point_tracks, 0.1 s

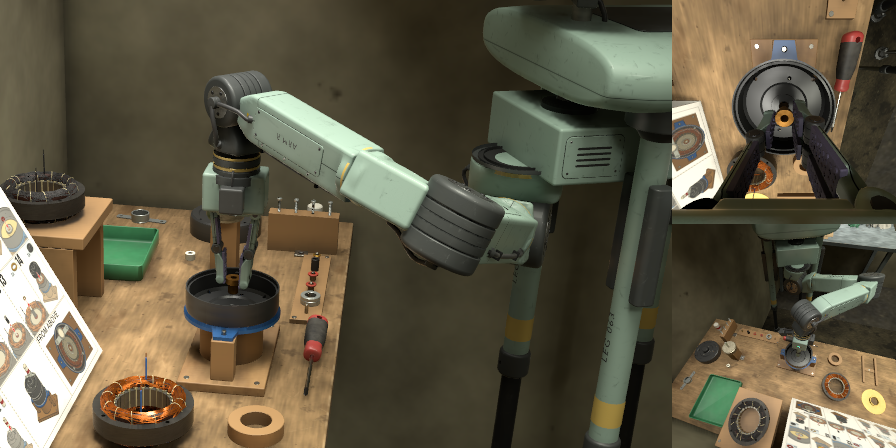R -142 64 1557, -6 93 36, 100 8 -4, 20. Base. Camera 768, 6 -93 -36
0: (234.9, 187.9, 1.513)
1: (218.3, 268.1, 1.557)
2: (246.8, 270.4, 1.556)
base: (0.000, 0.000, 0.000)

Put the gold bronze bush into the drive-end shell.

0: (234.0, 195.9, 1.517)
1: (224.6, 276.2, 1.560)
2: (239.0, 277.4, 1.560)
